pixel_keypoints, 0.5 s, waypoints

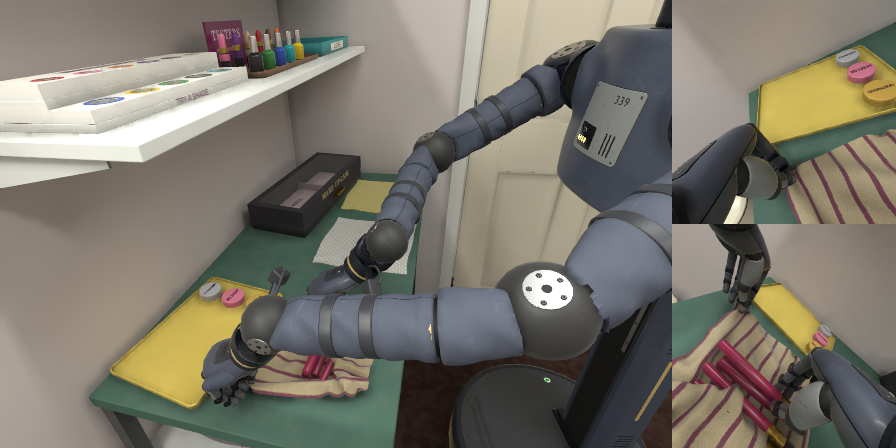R -18 200 711, 0 87 48, -99 -7 13, 8, tips 17 34 124, 22 58 126, 5 56 125, -12 52 122, -28 52 109. L -155 266 615, 16 74 65, 98 -4 -19, 0, tips 17 -40 125, 17 -51 125, 4 -48 126, -13 -47 122, -28 -49 109. Base. Camera 1021, -6 -86 -50

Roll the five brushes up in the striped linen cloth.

R489578503495651502485649501t499519493i499487495m500496499r500498499l500501500 L385674498415729499404728499t501475489i502515494m500507496r500500500l500500500 B500500501
